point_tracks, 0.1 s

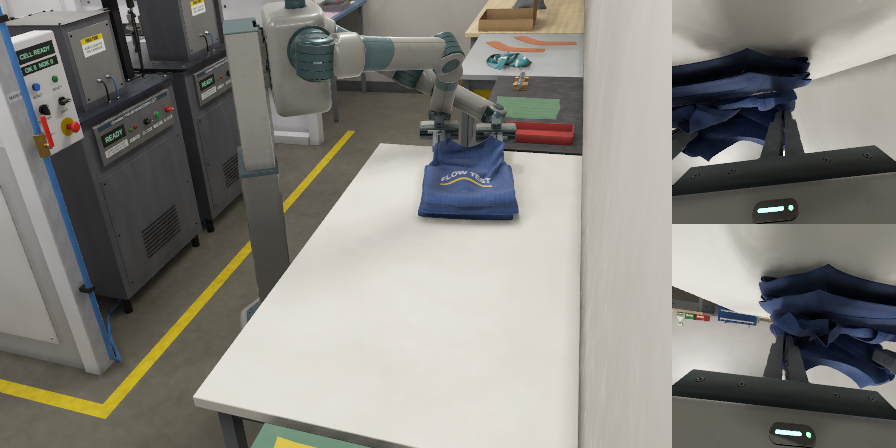R 328 -221 1945, -14 68 -72, 98 2 -18, 6. L 511 -218 1914, -15 62 -77, 98 1 -18, 4. Base. Camera 1687, -7 -87 -49
0: (438.0, 132.7, 2.032)
1: (433.2, 154.1, 1.948)
2: (441.2, 154.1, 1.943)
10: (494.9, 134.8, 2.006)
11: (500.9, 154.0, 1.911)
12: (493.0, 154.0, 1.916)
base: (0.000, 0.000, 0.000)

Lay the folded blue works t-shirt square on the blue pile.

0: (437.7, 133.0, 2.034)
1: (434.0, 154.1, 1.949)
2: (440.3, 154.1, 1.946)
10: (494.9, 135.2, 2.008)
11: (500.3, 154.1, 1.913)
12: (493.7, 154.1, 1.916)
